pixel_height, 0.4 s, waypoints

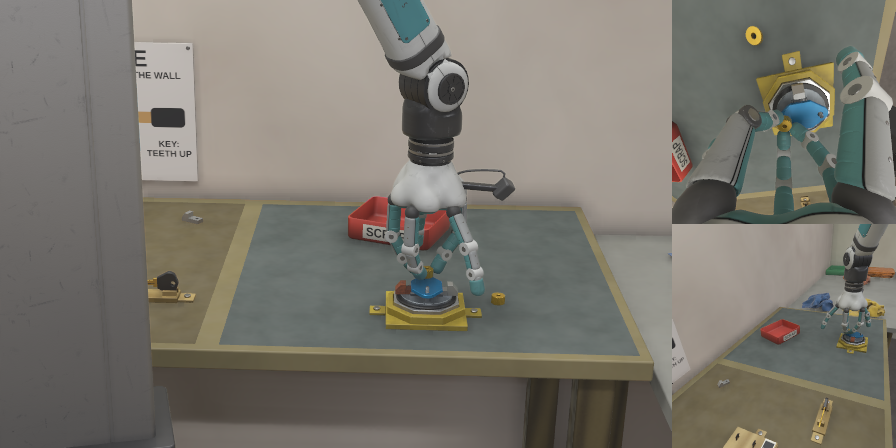R 126 586 1398, 0 100 0, -93 0 -37, 14, tips 0 -15 146, 89 -29 145, 9 12 147, -9 12 146, -89 -29 145. Camera 647, 0 35 94, 100 -1 0

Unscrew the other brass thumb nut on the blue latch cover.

R425265060500507500498t500499500i501500499m500501500r500501500l500500500
